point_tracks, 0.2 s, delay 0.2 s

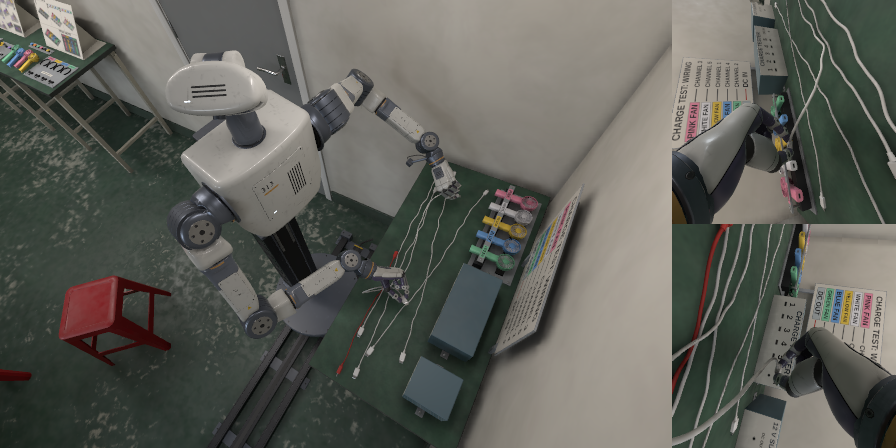R 219 239 1137, 46 88 9, 88 -47 10, 3, tips 14 34 124, 16 58 125, 7 45 63, -10 43 56, -22 42 51. L 449 -113 1305, 75 45 48, 18 -84 52, 0, tips 13 -36 123, 20 -57 125, 7 -45 63, -10 -43 56, -22 -42 51. Base. Camera 1214, -11 -50 -86
0: (385.4, 263.9, 1.126)
1: (398.7, 297.4, 1.136)
2: (404.7, 294.0, 1.138)
3: (0.014, 0.034, 0.124)
4: (0.016, 0.058, 0.125)
5: (0.007, 0.045, 0.063)
6: (-0.010, 0.043, 0.056)
7: (-0.022, 0.042, 0.051)
10: (434.4, 176.5, 1.248)
11: (454.1, 190.8, 1.311)
12: (454.1, 195.0, 1.300)
13: (0.013, -0.036, 0.123)
14: (0.020, -0.057, 0.125)
15: (0.007, -0.045, 0.063)
16: (-0.010, -0.043, 0.056)
17: (-0.022, -0.042, 0.051)
base: (0.000, 0.000, 0.000)

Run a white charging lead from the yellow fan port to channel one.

0: (393.9, 250.0, 1.152)
1: (414.5, 277.7, 1.168)
2: (418.3, 273.5, 1.173)
3: (0.018, 0.059, 0.114)
4: (0.021, 0.033, 0.114)
5: (0.006, 0.045, 0.063)
10: (433.1, 178.7, 1.271)
11: (456.3, 195.6, 1.308)
12: (455.0, 199.6, 1.299)
13: (0.018, -0.046, 0.121)
14: (0.018, -0.048, 0.122)
16: (-0.010, -0.044, 0.055)
17: (-0.021, -0.041, 0.051)
